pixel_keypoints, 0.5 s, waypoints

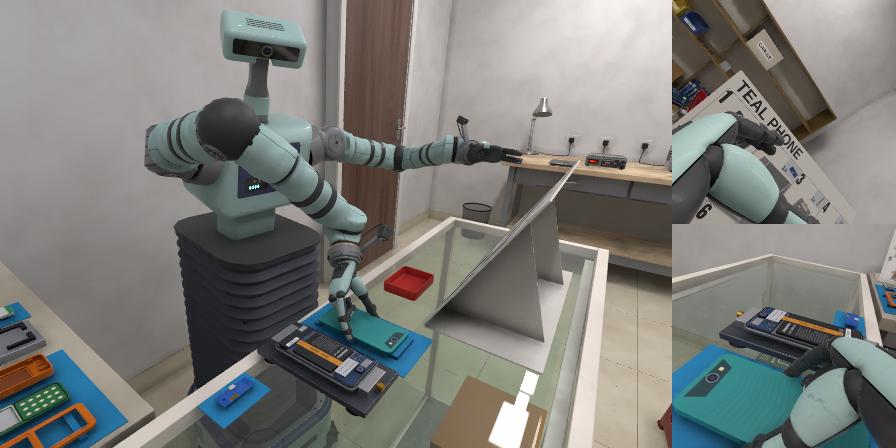R 45 175 629, 45 89 -6, -61 25 -76, 46, tips 13 0 105, 13 78 106, 6 37 53. L 360 -165 819, -35 14 -93, -91 -30 29, 81, tips 13 10 103, 18 -89 104, 3 -89 105. Base. Camera 393, 2 -94 -34

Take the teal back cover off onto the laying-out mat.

R494556500537634508512665491t500489498i500510498m500499508 L654393500 B500500500
